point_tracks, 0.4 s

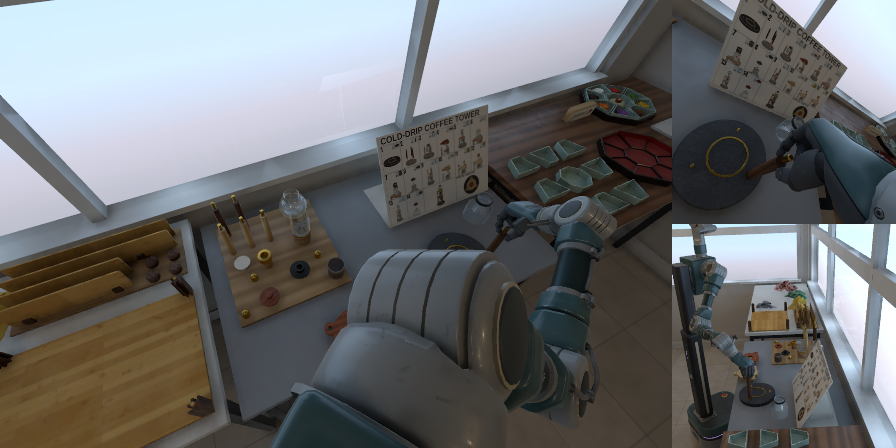R 444 24 780, -1 59 81, -11 -81 58, 4, tips 10 34 125, 21 61 125, 6 45 69, -10 42 62, -21 41 56. Base. Head -61 53. Camera 804, 0 -60 -80
0: (527.7, 203.1, 0.683)
1: (505.4, 235.9, 0.773)
2: (501.4, 228.6, 0.787)
3: (0.010, 0.034, 0.125)
4: (0.021, 0.061, 0.125)
5: (0.006, 0.045, 0.069)
6: (-0.010, 0.042, 0.062)
7: (-0.021, 0.041, 0.056)
base: (0.000, 0.000, 0.000)
head: (-1.070, 0.921)

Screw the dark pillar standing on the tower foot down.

0: (527.5, 203.2, 0.683)
1: (505.2, 236.0, 0.774)
2: (501.3, 228.8, 0.787)
3: (0.017, 0.032, 0.125)
4: (0.015, 0.064, 0.125)
7: (-0.021, 0.041, 0.055)
head: (-1.069, 0.921)
